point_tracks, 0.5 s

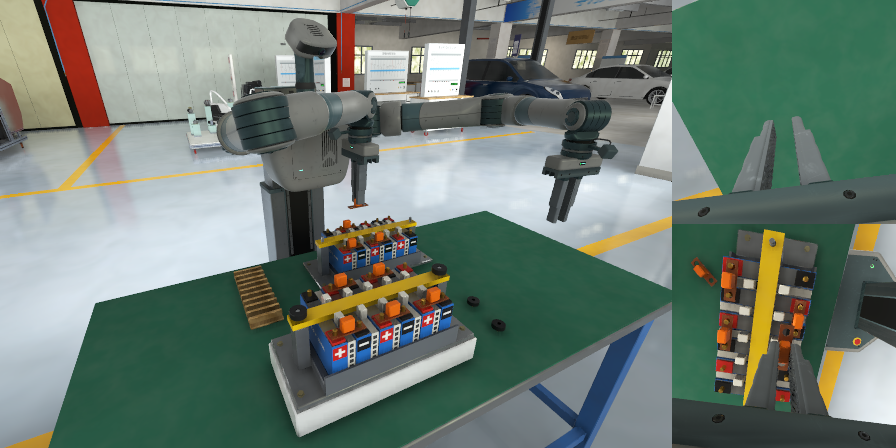R 65 -73 953, 1 91 42, -44 -37 82, 13. L 594 -19 876, 2 91 42, -97 12 -22, 21. Base. Camera 538, -2 -91 -42
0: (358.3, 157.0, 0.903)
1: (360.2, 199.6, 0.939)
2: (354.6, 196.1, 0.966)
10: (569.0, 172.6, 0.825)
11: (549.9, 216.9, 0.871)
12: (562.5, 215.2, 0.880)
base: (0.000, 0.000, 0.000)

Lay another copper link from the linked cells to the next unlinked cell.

0: (372.4, 166.6, 0.955)
1: (372.9, 205.8, 0.997)
2: (369.4, 203.6, 1.014)
10: (569.0, 172.6, 0.825)
11: (549.8, 216.9, 0.871)
12: (562.6, 215.1, 0.880)
